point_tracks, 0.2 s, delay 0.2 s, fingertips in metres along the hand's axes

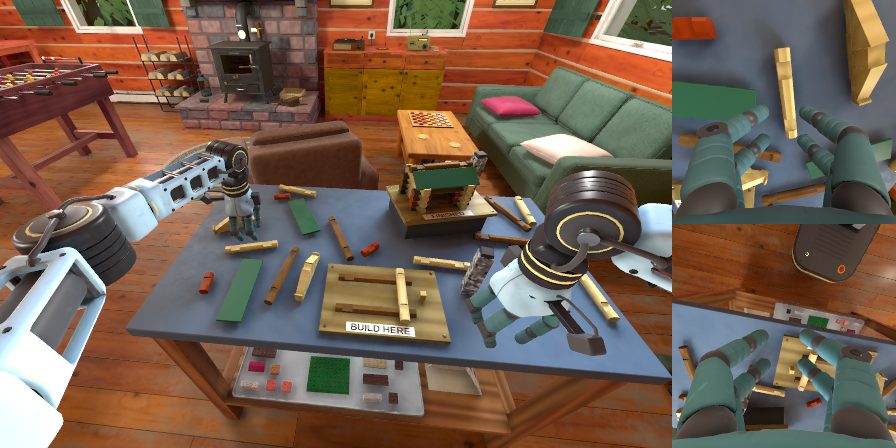R 249 156 408, 1 75 66, -99 8 -8, 32, tips 19 -24 131, 19 24 131, -19 24 131, -19 -24 131. L -236 16 732, -1 72 69, -5 -69 72, 31, tips 19 23 131, 19 -24 131, -19 -24 131, -19 24 131. Base. Head 13 40. Camera 574, 0 -76 -65
0: (537.5, 276.7, 0.330)
1: (515.1, 324.1, 0.410)
2: (483.0, 327.8, 0.406)
3 thumb: (0.019, -0.024, 0.131)
4 index: (0.019, 0.024, 0.131)
5 middle: (-0.019, 0.024, 0.131)
6 ring: (-0.019, -0.024, 0.131)
10: (237.5, 194.0, 0.649)
11: (250.0, 222.6, 0.751)
12: (246.6, 235.8, 0.714)
13 thumb: (0.019, 0.023, 0.131)
14 index: (0.019, -0.024, 0.131)
15 middle: (-0.019, -0.024, 0.131)
16 ring: (-0.019, 0.024, 0.131)
base: (0.000, 0.000, 0.000)
head: (0.233, 0.706)

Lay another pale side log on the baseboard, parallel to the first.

0: (537.5, 276.6, 0.330)
1: (515.0, 324.0, 0.411)
2: (483.0, 327.8, 0.406)
5 middle: (-0.019, 0.023, 0.131)
10: (236.3, 200.5, 0.670)
11: (247.2, 227.1, 0.772)
12: (246.2, 240.2, 0.737)
